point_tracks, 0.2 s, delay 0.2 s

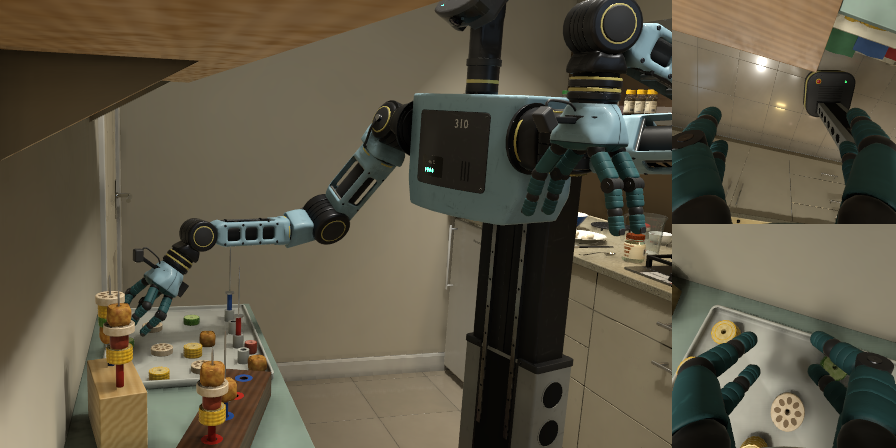R -417 198 1367, -56 80 -22, -56 -17 81, 48, tips 19 -32 131, 19 32 131, -19 32 131, -19 -33 131. L 298 -12 810, -4 98 18, -50 -18 85, 112, tips 19 66 131, 19 -66 131, -19 -66 131, -19 66 131. Base. Camera 548, 4 -98 -18
0: (168.3, 271.9, 1.394)
1: (137.6, 324.1, 1.340)
2: (127.1, 314.7, 1.395)
3: (0.019, -0.032, 0.131)
4: (0.019, 0.032, 0.131)
5: (-0.019, 0.032, 0.131)
6: (-0.019, -0.033, 0.131)
10: (590.7, 113.3, 0.788)
11: (538.3, 204.4, 0.866)
12: (626.5, 222.6, 0.755)
13: (0.019, 0.066, 0.131)
14: (0.019, -0.066, 0.131)
15: (-0.019, -0.066, 0.131)
16: (-0.019, 0.066, 0.131)
base: (0.000, 0.000, 0.000)

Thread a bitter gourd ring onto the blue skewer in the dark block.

0: (155.3, 269.8, 1.441)
1: (121.4, 319.0, 1.395)
2: (117.0, 309.3, 1.456)
6: (-0.019, -0.032, 0.131)
10: (590.5, 113.4, 0.789)
11: (538.2, 204.5, 0.866)
12: (626.4, 222.6, 0.755)
